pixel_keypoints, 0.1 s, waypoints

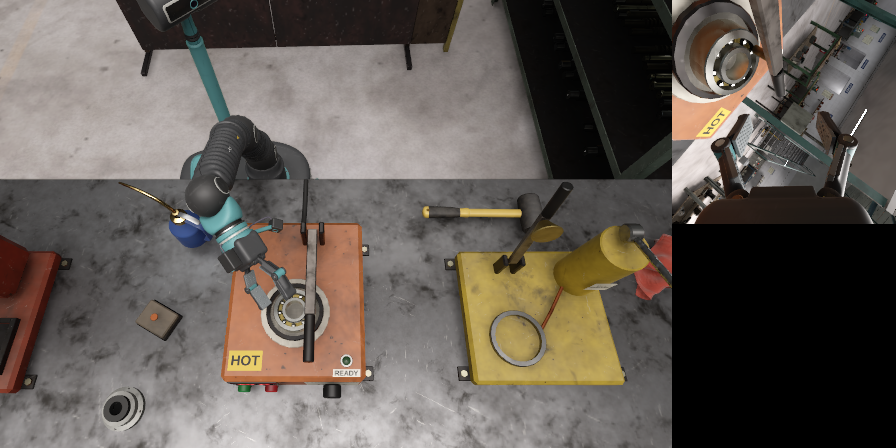R -112 143 749, 54 84 6, 61 -35 -71, 81. Camera 994, 0 -42 -91

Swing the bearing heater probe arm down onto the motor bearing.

R393510486415600491444579480
